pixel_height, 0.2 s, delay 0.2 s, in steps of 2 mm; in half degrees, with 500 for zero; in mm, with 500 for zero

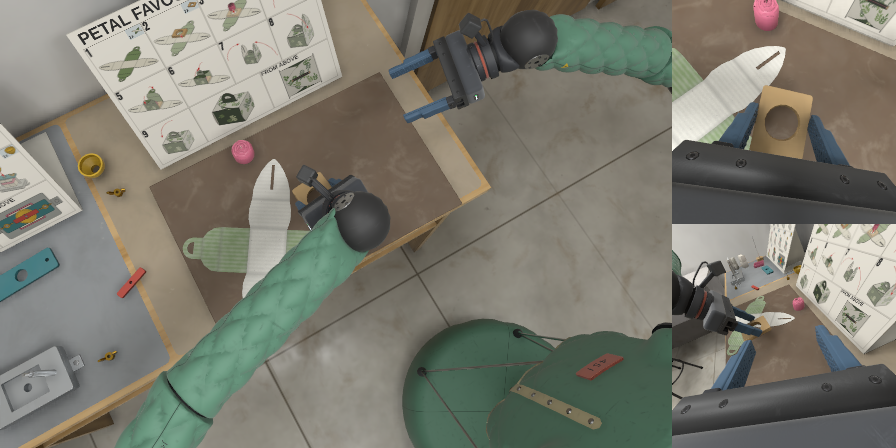R 119 793 421, -89 37 -25, -26 3 97, 77. L -29 904 274, -33 84 44, 81 0 59, 64. Camera 1781, 0 97 24, 100 0 0

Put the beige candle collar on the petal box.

R347110478504516479500 L293216439500534499490
